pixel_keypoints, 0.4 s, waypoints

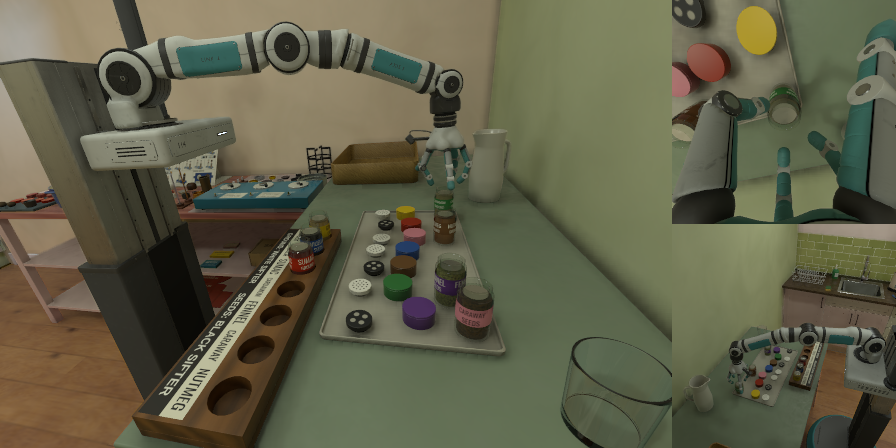R 318 -133 895, 14 90 40, 98 -18 7, 64, tips 0 -40 147, 111 -36 131, 24 33 147, -24 32 147, -113 -37 129. Base. Camera 390, -9 -91 -40

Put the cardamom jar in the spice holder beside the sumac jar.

R608369503596435503621428503t500500500i502500498m499499499r500500500l500500500 B500500500
